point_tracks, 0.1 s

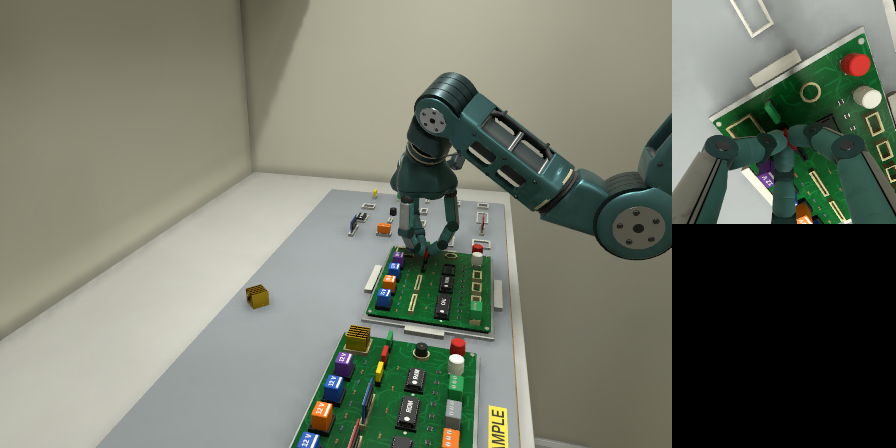R 139 36 799, 6 93 37, 25 35 -90, 0, tips 0 -5 149, 11 6 152, -6 3 149. Base. Camera 388, 0 -92 -38
0: (422.6, 173.1, 0.755)
1: (419.9, 243.5, 0.808)
2: (425.0, 248.4, 0.790)
3: (0.000, -0.005, 0.149)
4: (0.011, 0.006, 0.152)
5: (-0.006, 0.003, 0.149)
base: (0.000, 0.000, 0.000)

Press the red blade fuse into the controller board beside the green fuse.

0: (423.4, 183.0, 0.759)
1: (416.5, 248.1, 0.829)
2: (431.2, 262.4, 0.777)
3: (0.000, 0.020, 0.131)
4: (-0.027, -0.016, 0.116)
5: (0.026, -0.014, 0.118)
